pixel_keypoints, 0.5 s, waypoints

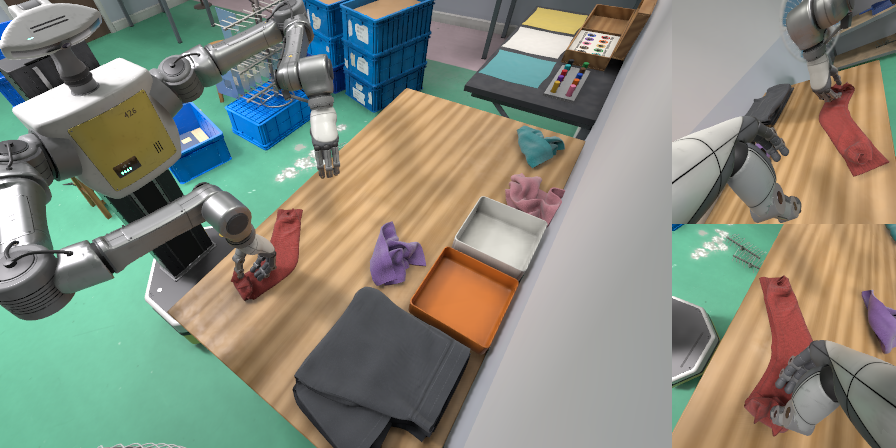R -227 124 888, -36 80 49, 72 -10 69, 25, tips 15 31 134, 25 71 135, 7 73 136, -11 71 131. L -34 -165 945, 7 62 78, -15 -77 63, 59, tips 12 -13 134, 25 -88 135, 6 -89 135, -12 -89 131. Base. Camera 1601, -7 -63 -78

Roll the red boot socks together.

R408515456395572475415562476t500496500i500504500m500501499r500504500 L482355500485395503489426497t499500500i500500500m500500500r500500500 B500500500
